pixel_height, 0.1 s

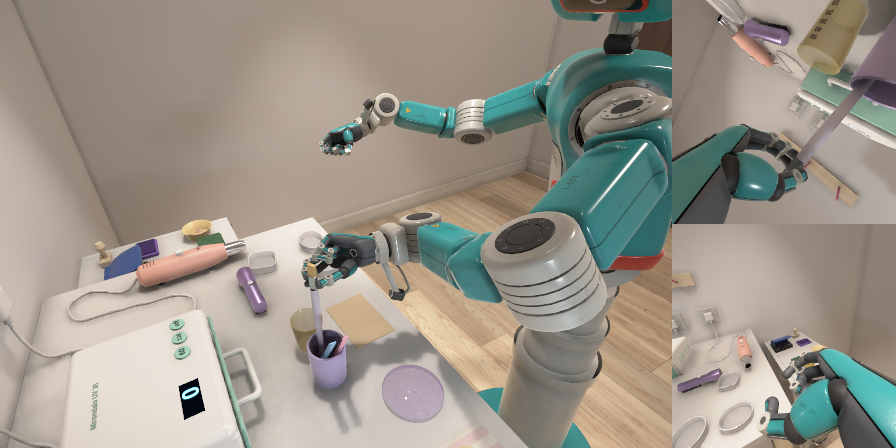R -25 301 772, -30 50 -81, -94 0 35, 13, tips 11 15 72, 11 47 73, 4 29 50, -7 26 44, -14 26 39. L -46 310 370, -59 -4 -81, 81 -8 -58, 9, tips 11 -20 83, 16 -39 83, 5 -39 83, -6 -27 39, -14 -27 36. Camera 459, -3 52 85, 100 6 0

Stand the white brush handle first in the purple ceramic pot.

R332154157500500500499t500500500i500500499m500500500r500500500l500500500 L315289132500500501491t500492498i500504498m500504498r500500500l500500500
